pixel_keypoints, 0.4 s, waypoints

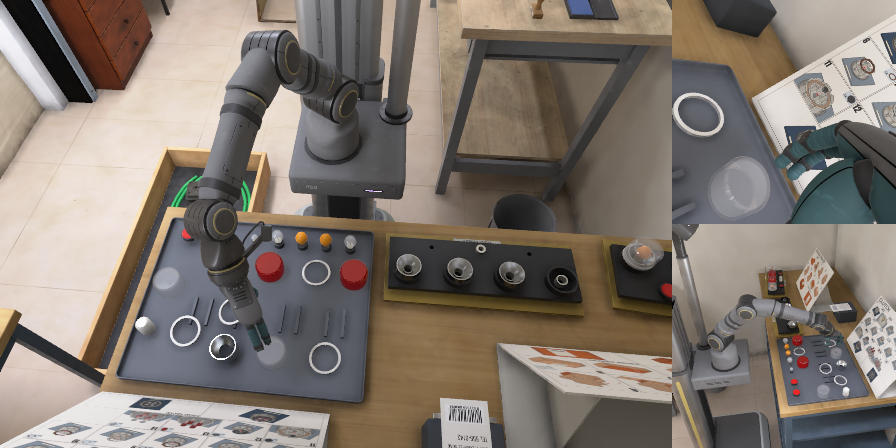R -139 176 800, 3 54 84, 34 78 -52, 59, tips 13 4 105, 20 75 106, 6 76 105. Base. Camera 1735, -3 -55 -83

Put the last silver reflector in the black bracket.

R365640530379645527388709525t500500500i500500500m500500500 B500500500
